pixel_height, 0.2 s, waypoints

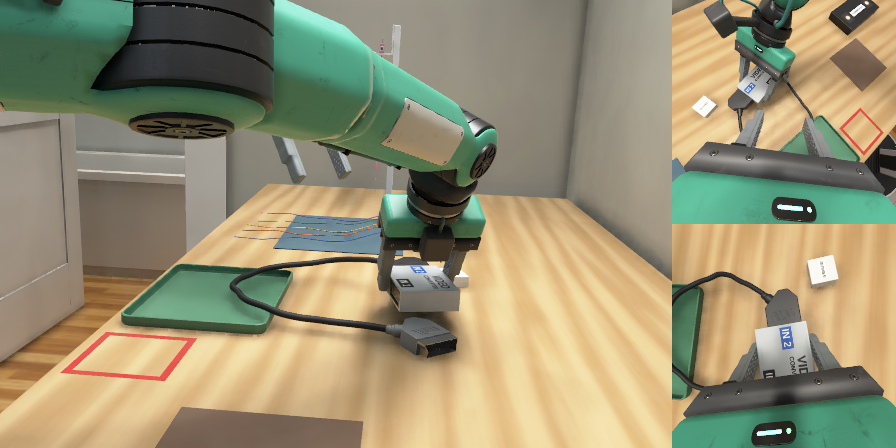R 107 252 792, -7 86 50, 99 0 13, 70. L -15 126 828, 37 78 -50, -81 1 -59, 58. Camera 297, 1 23 97, 100 -3 0

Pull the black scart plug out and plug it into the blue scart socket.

R421274045500508499490 L319168173500500500500
